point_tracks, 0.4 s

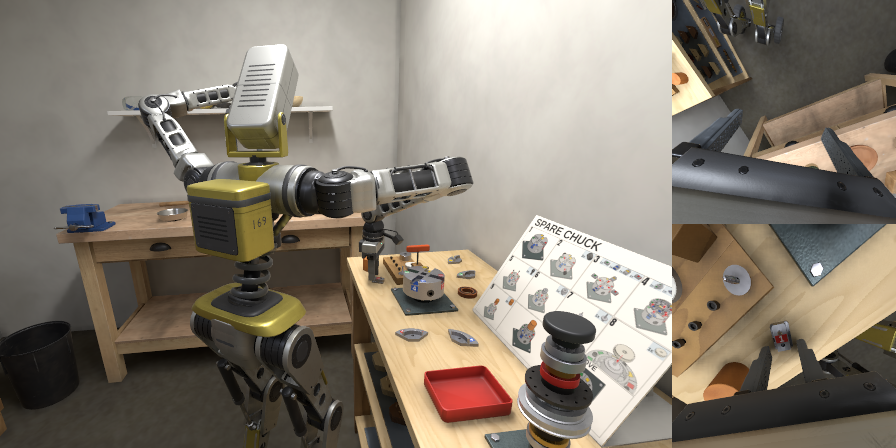R 123 164 1141, 3 96 28, -35 27 -90, 36. L -325 -265 1273, 3 96 28, -87 -12 48, 110. Base. Camera 509, -3 -96 -28
0: (372.6, 238.3, 1.108)
1: (374.7, 269.7, 1.166)
2: (370.4, 276.5, 1.116)
10: (242.9, 116.2, 1.239)
11: (233.3, 150.1, 1.304)
12: (259.8, 150.8, 1.242)
base: (0.000, 0.000, 0.000)

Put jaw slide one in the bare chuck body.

0: (372.4, 240.8, 1.110)
1: (374.5, 271.9, 1.169)
2: (370.2, 278.8, 1.118)
10: (242.9, 116.2, 1.239)
11: (233.3, 150.1, 1.304)
12: (259.8, 150.8, 1.241)
